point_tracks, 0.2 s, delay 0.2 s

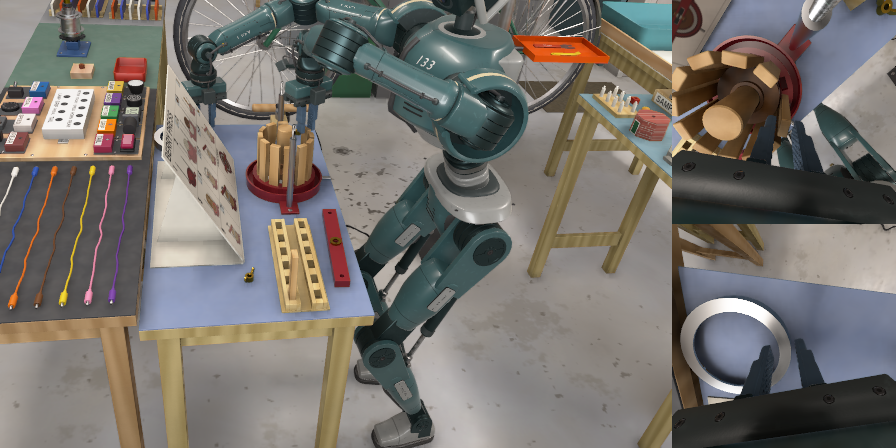R -358 -275 1722, -9 80 59, 86 -23 45, 28. L -73 -241 1552, -9 80 59, 76 -33 57, 21. Base. Camera 872, 9 -80 -59
0: (202.6, 81.2, 1.651)
1: (195.5, 123.7, 1.711)
2: (212.2, 120.8, 1.733)
10: (308.5, 79.6, 1.482)
11: (311.6, 123.2, 1.564)
12: (298.6, 127.2, 1.541)
base: (0.000, 0.000, 0.000)

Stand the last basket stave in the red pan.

0: (202.6, 81.2, 1.651)
1: (195.5, 123.7, 1.711)
2: (212.3, 120.8, 1.733)
10: (313.9, 70.9, 1.405)
11: (317.1, 117.5, 1.487)
12: (302.9, 121.1, 1.465)
